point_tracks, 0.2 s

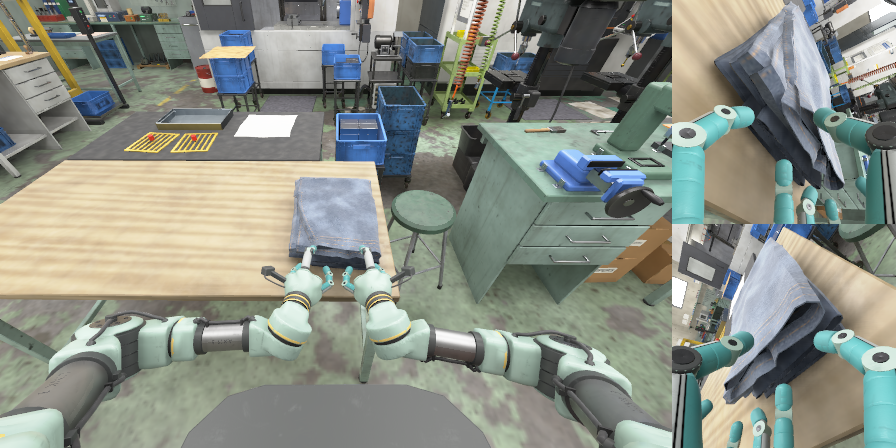R 71 103 705, -13 -42 90, 5 90 43, 62, tips 0 -39 147, 34 19 147, -34 19 146. L -61 102 706, 13 -42 90, 4 -90 -43, 62, tips 0 38 147, 34 -19 147, -34 -20 147. Base. Head 0 43. Camera 642, 0 -73 -68
0: (373.8, 291.5, 0.597)
1: (361.8, 248.6, 0.687)
2: (361.8, 274.8, 0.722)
3: (0.000, -0.039, 0.147)
4: (0.034, 0.019, 0.147)
5: (-0.034, 0.019, 0.146)
10: (300.5, 291.4, 0.598)
11: (311.8, 248.4, 0.688)
12: (311.7, 274.5, 0.723)
13: (0.000, 0.038, 0.147)
14: (0.034, -0.019, 0.147)
15: (-0.034, -0.020, 0.147)
base: (0.000, 0.000, 0.000)
head: (-0.001, 0.749)

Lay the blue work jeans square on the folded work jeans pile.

0: (375.1, 291.5, 0.595)
1: (362.9, 248.4, 0.685)
2: (362.9, 274.8, 0.720)
4: (0.035, 0.020, 0.147)
10: (299.2, 291.4, 0.595)
11: (310.7, 248.3, 0.686)
12: (310.7, 274.4, 0.721)
13: (0.000, 0.039, 0.147)
